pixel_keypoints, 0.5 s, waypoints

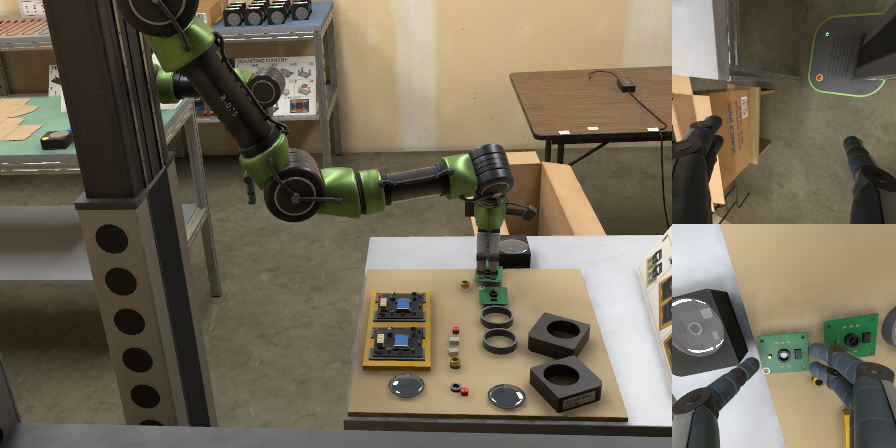R 296 75 1563, 6 89 45, -21 46 -86, 53, tips 0 -36 145, 12 35 146, -12 35 147. L -123 -81 1803, 39 84 38, -91 31 27, 126, tips 0 75 145, 12 -74 147, -12 -74 147. Base. Camera 1762, -6 -89 -45

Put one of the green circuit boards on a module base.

R653474500652544498650569502t500502500i500497500m500499500 L421375500416460500474429500 B500500500
